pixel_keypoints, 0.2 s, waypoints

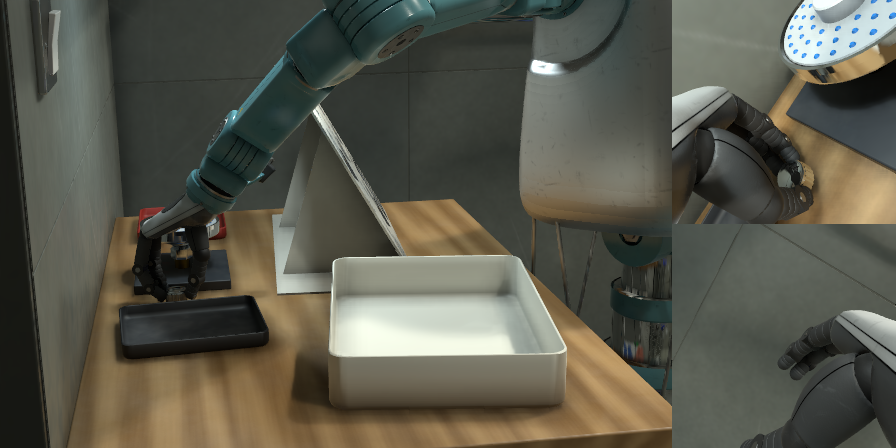R 377 -112 1979, -35 71 61, -22 -70 68, 70, tips 15 4 125, 21 89 125, 4 90 125. L -208 84 1400, 2 96 26, 97 4 -23, 21, tips 15 -28 124, 21 -65 125, 4 -64 125. Base. Camera 465, -2 -97 -26

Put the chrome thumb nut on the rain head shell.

R733333500711430501695385499t500500499i500500500m500500500 L334431495350566497330566493t501489497i499509497m500503498
